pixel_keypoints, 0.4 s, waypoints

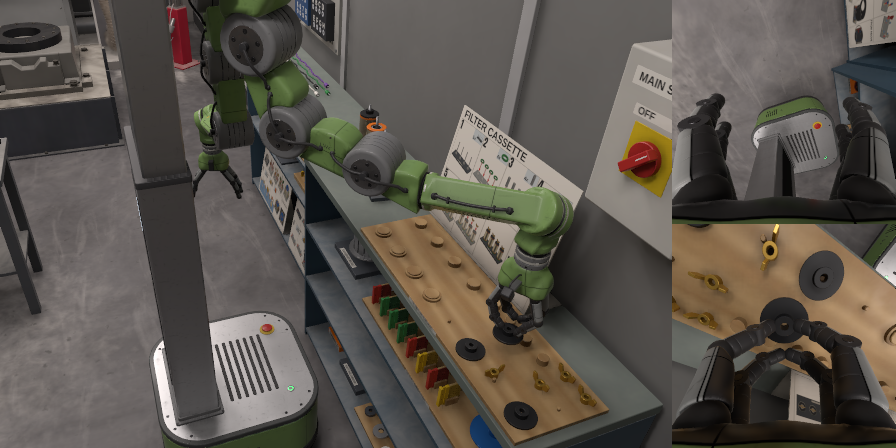R 343 189 1140, -3 82 56, -78 -37 50, 17, tips 19 -16 146, 18 18 146, -18 7 143, -18 -6 143. L -386 -105 1919, -3 82 57, 100 3 1, 126, tips 18 74 147, 18 -74 147, -18 -74 147, -18 74 147. Base. Camera 1622, 3 -82 -57

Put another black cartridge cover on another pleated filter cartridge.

R650482583645556583635550575t500509496i500486495m500497499r500504499 L377402500 B500500500
